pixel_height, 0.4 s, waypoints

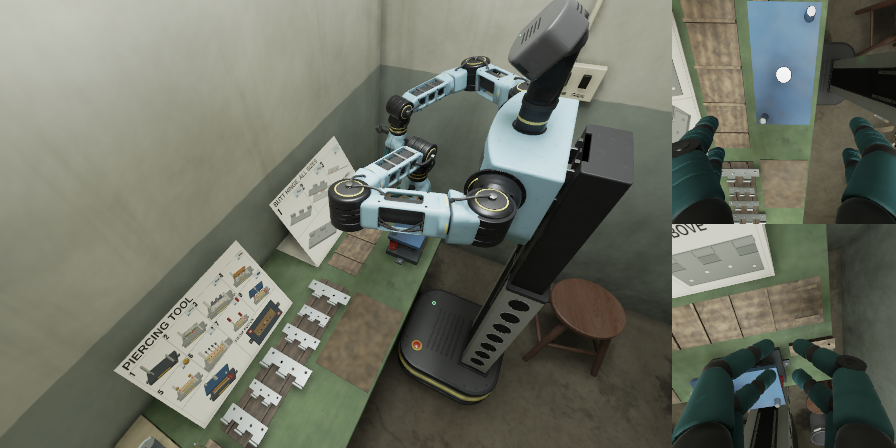R 164 781 971, 0 100 0, 65 0 76, 18, tips 18 -17 131, 19 17 131, -19 17 131, -19 -16 131. L 187 773 726, 0 100 -1, 87 0 -50, 112, tips 19 73 127, 19 -73 127, -19 -73 127, -19 73 127. Base. Camera 1002, -6 75 66, 100 8 0

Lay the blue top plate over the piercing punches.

done
